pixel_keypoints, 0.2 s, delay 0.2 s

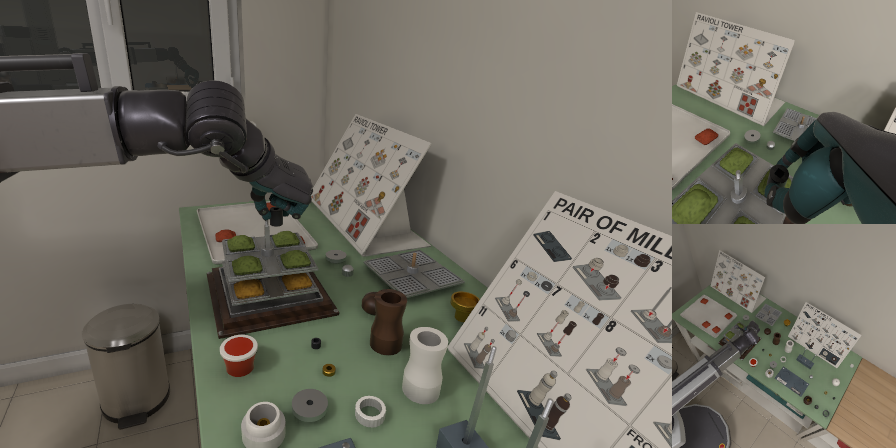R -97 -20 684, -24 66 72, 89 -14 43, 2, tips 16 30 122, 16 62 122, 7 33 70, -8 29 64, -17 31 57. Base. Camera 452, 4 -92 -40

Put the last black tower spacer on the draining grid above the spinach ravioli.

R447380573428461560437459558t501512496i501491498m500500501r500499499l501500501 B500500500
